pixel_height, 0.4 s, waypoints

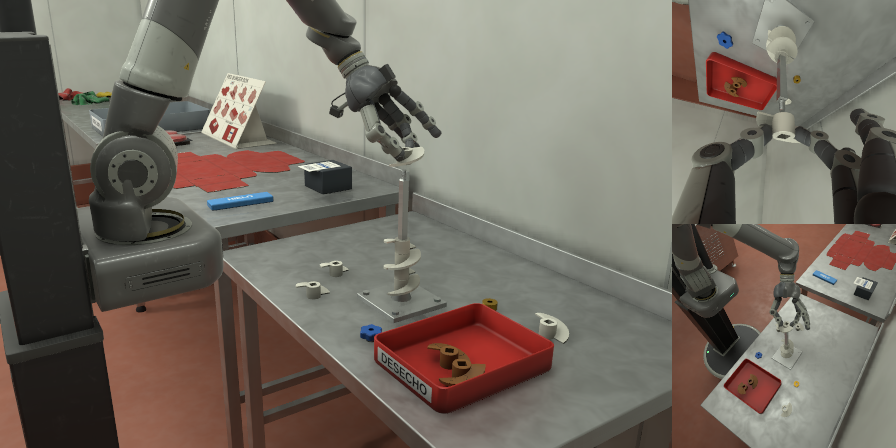R 129 267 1224, 50 82 -28, 54 -5 84, 26, tips 0 -26 175, 30 95 176, 0 23 178, -30 95 176. Camera 610, 0 33 94, 100 1 0

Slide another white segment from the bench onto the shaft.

R400199233498498499485t500514495i500500500m500478492r500501500
